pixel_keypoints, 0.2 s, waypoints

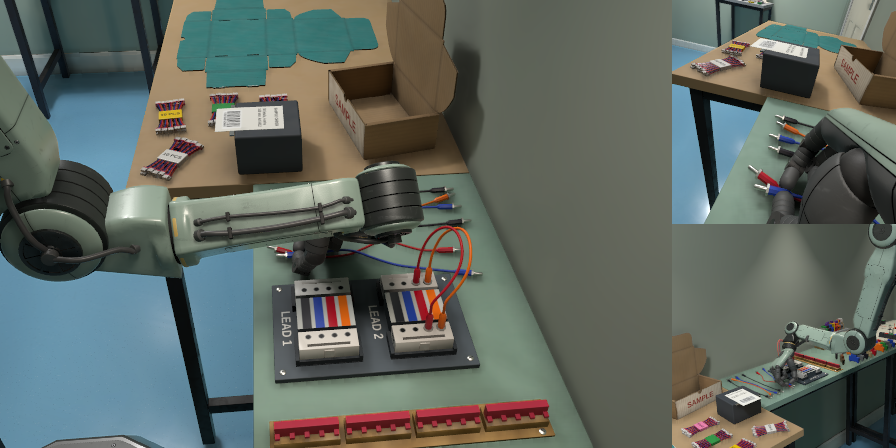R -54 50 930, -42 70 58, 3 -63 78, 0, tips 23 43 128, 25 67 131, 8 54 76, -13 52 68. Base. Camera 633, 1 -77 -64

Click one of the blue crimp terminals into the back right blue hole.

R496449490461547491462533491t500503499i501495498m500500500r500499500 B500500500
